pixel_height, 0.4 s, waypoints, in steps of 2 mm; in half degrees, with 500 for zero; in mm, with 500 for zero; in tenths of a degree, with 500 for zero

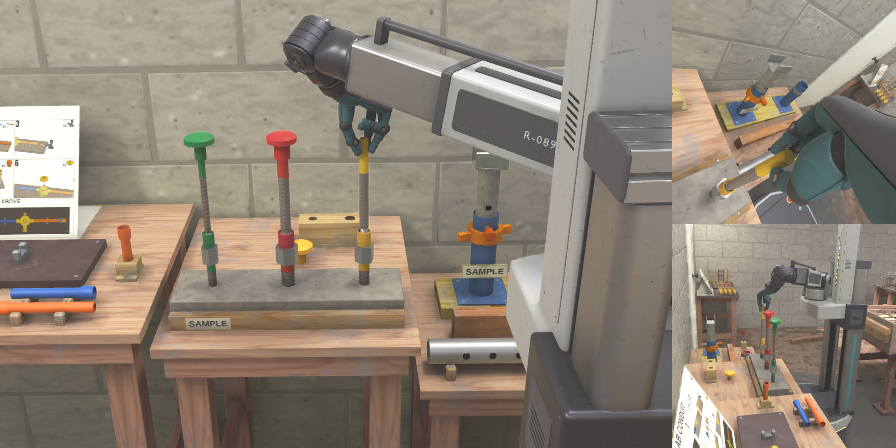R 41 475 1323, 1 100 1, 84 -1 54, 11, tips 12 34 122, 24 60 122, 6 60 122, -8 29 69, -16 30 59. Base. Camera 1566, -1 43 90, 100 2 0

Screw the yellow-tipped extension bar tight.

R362145546499510500505t500497499i500503500m500504499r500500501l501500500 B500500500
